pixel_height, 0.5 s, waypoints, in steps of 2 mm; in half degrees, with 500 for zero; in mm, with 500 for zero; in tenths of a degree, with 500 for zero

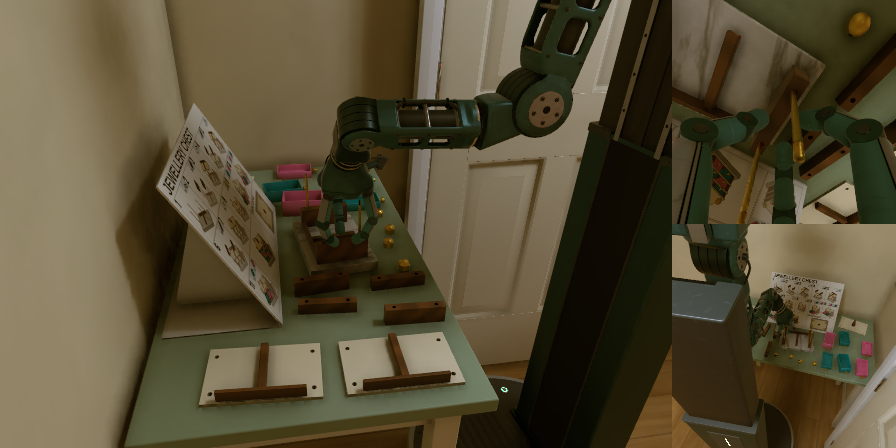R 10 450 758, -3 100 0, 24 1 -97, 31, tips 0 -25 152, 20 12 152, -20 12 152. Base. Camera 1331, 0 49 87, 100 1 0

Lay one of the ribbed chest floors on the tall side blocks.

R343197484499486499502t500499500i500500500m500500500 B500500500
